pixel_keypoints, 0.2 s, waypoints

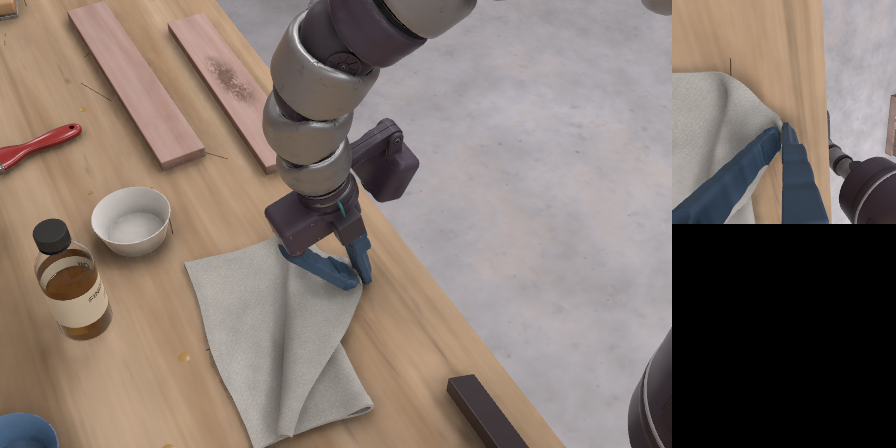R 28 62 981, 21 55 81, 84 -52 14, 7. Camera 783, 1 -67 -74

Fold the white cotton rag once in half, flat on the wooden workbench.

R496500497508583498521571497
